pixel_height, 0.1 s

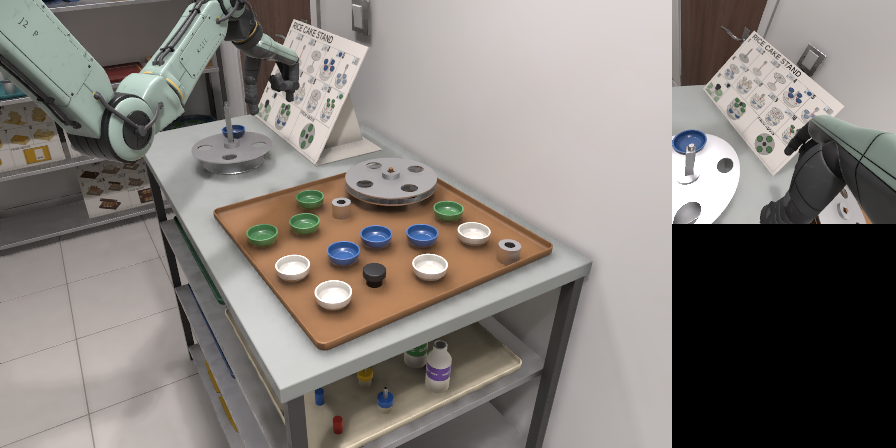R -153 381 1178, -4 100 5, 69 -1 73, 57, tips 19 5 149, 20 108 150, 8 53 89, -13 49 80. Base. Camera 562, -2 51 86, 100 3 0

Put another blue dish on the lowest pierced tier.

R286110168499501499499t500501500i499500500m500500500r500500500 B500500500
